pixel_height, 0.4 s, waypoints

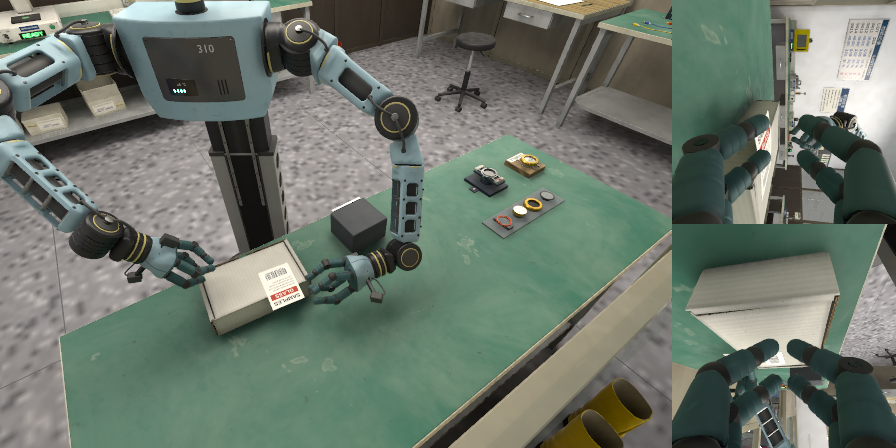R -301 629 493, 62 75 22, -35 1 94, 6, tips 19 -12 130, 19 10 130, -19 11 130, -19 -9 130. L -51 655 459, -92 9 -38, -8 -100 -4, 25, tips 19 20 131, 19 -21 131, -19 -20 131, -19 20 131. Base. Camera 752, -1 70 71, 100 1 0

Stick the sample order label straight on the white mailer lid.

R215259127501484499505t500498501i500503501m500504501r500496501 L315295066499500500501t500501500i500500500m500500500r500501500 B500500500
